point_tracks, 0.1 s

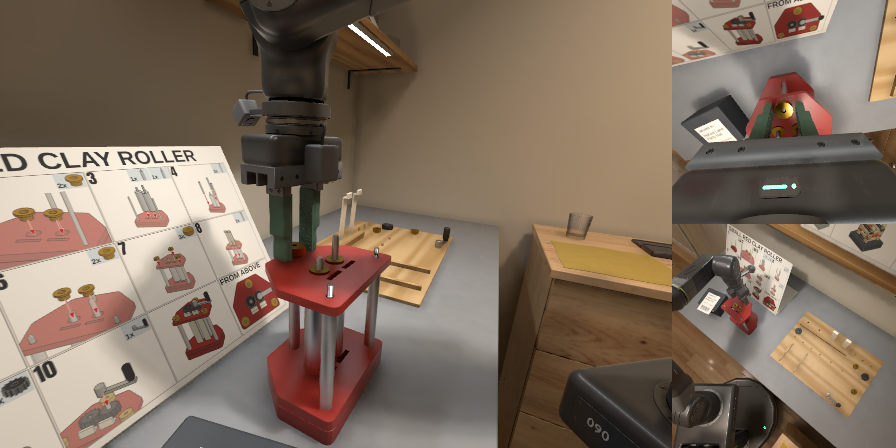R -46 24 353, -4 96 28, 56 -21 80, 32. Base. Camera 291, 4 -96 -28
0: (295.5, 135.4, 0.319)
1: (278.8, 249.7, 0.332)
2: (309.1, 237.9, 0.374)
base: (0.000, 0.000, 0.000)

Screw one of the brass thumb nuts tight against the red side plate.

0: (295.8, 135.2, 0.320)
1: (290.3, 251.4, 0.328)
2: (299.4, 236.0, 0.378)
